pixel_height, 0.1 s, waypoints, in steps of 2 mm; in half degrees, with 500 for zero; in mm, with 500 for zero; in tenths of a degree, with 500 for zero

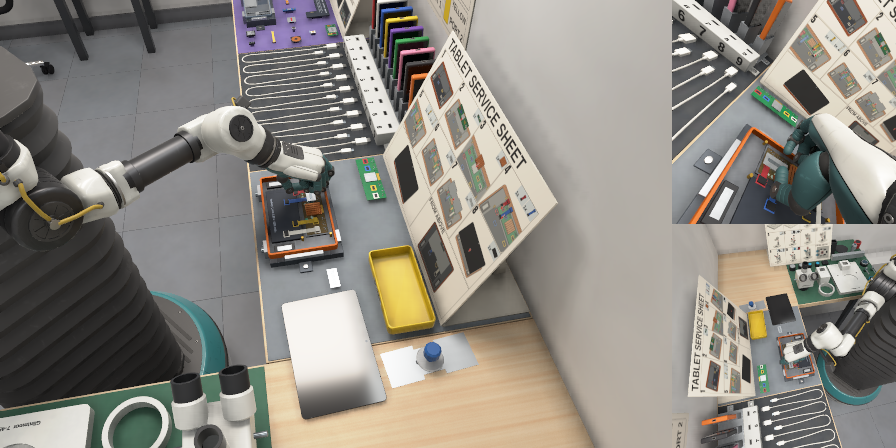R -65 742 710, 10 99 2, 98 -10 18, 8, tips 17 31 106, 18 64 108, 7 43 74, -10 40 66, -21 39 59. Base. Camera 1541, -1 77 64, 100 2 0

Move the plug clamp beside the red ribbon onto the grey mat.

R309194393500500500499t500500500i500500500m500500500r500500500l500500500 B500500500
